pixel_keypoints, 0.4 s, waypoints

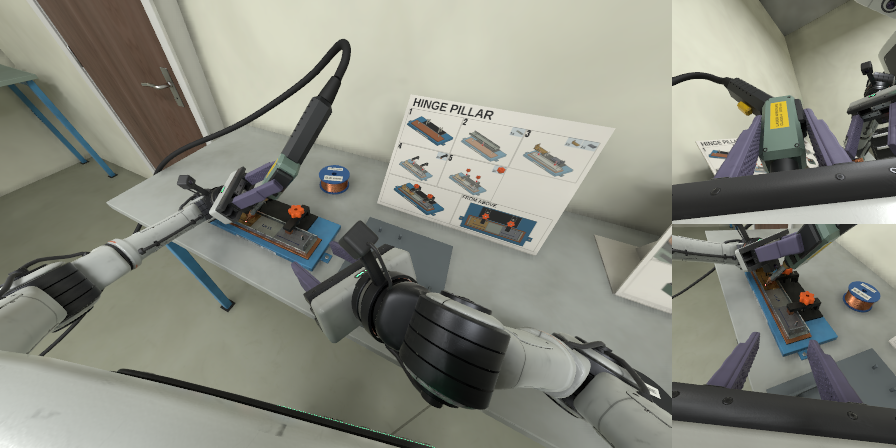R -32 62 396, -46 -11 88, 82 -42 38, 68. L -114 -98 446, 84 -22 -49, -12 81 -57, 56. Base. Head 12 48. Camera 1333, 0 -67 -74

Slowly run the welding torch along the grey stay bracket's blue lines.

R516586498459569498501533498 L408450497440444497449409482 B500500500 E500500
